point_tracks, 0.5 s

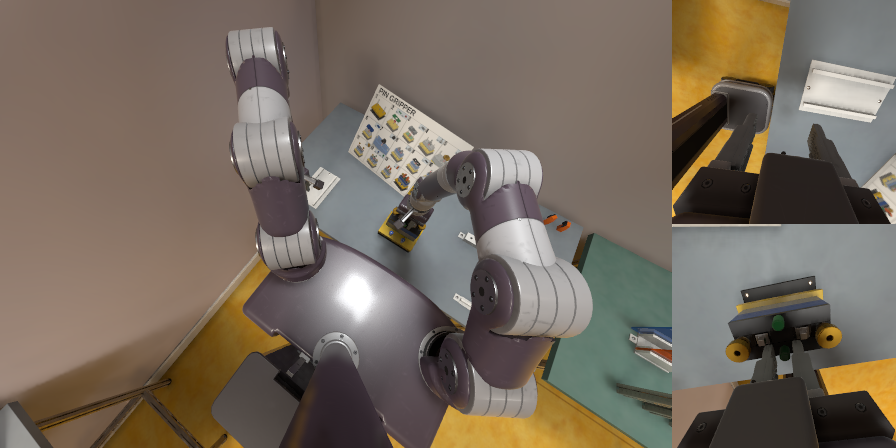R 243 -5 839, 0 38 92, 82 53 -22, 22. L -131 -103 869, 0 37 93, 57 -76 31, 66. Base. Camera 913, 0 -38 -92
0: (415.9, 206.0, 0.728)
1: (399.8, 218.2, 0.844)
2: (410.6, 224.7, 0.835)
10: (293.1, 175.8, 0.758)
11: (305.7, 185.8, 0.882)
12: (291.0, 203.2, 0.856)
base: (0.000, 0.000, 0.000)

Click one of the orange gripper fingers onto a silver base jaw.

0: (418.9, 202.1, 0.703)
1: (401.9, 215.1, 0.819)
2: (413.0, 221.8, 0.810)
10: (293.1, 175.9, 0.757)
11: (305.7, 185.9, 0.882)
12: (291.0, 203.2, 0.856)
